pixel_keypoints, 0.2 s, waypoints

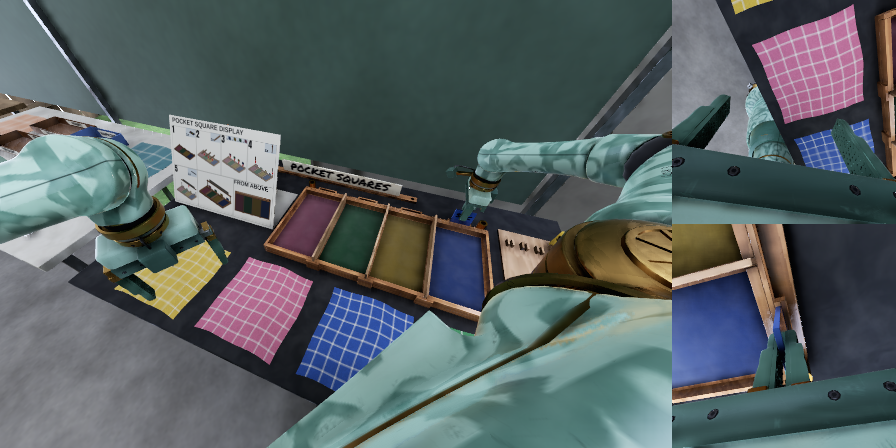R 404 -27 719, 1 67 74, 35 -70 63, 5. L -261 87 397, 0 67 74, 82 -43 38, 110. Base. Head -35 48. Camera 1385, 0 -67 -74

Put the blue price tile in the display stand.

R642443505625490509625485500 L309506500 B500500500
